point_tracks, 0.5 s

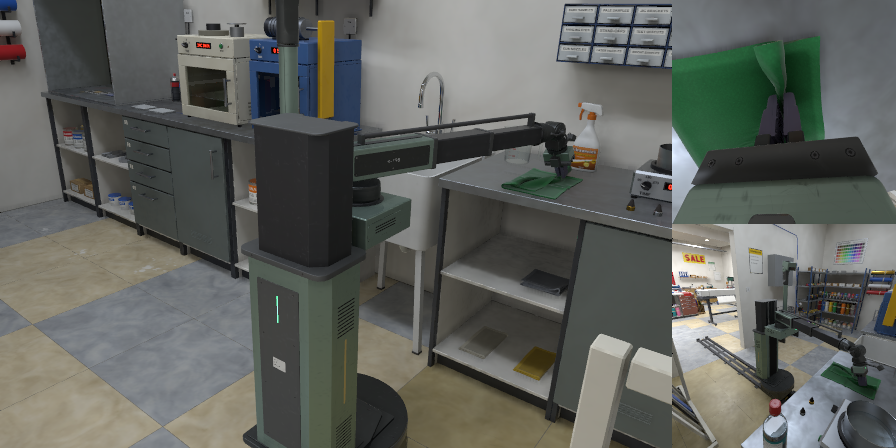R 854 -192 2099, 37 78 50, 74 7 -67, 5. Base. Camera 1485, 1 -93 -36
0: (555.7, 145.0, 2.039)
1: (558.0, 172.0, 2.108)
2: (564.7, 172.1, 2.091)
base: (0.000, 0.000, 0.000)

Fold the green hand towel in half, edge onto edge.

0: (559.3, 145.4, 2.036)
1: (561.0, 172.7, 2.104)
2: (567.8, 172.8, 2.087)
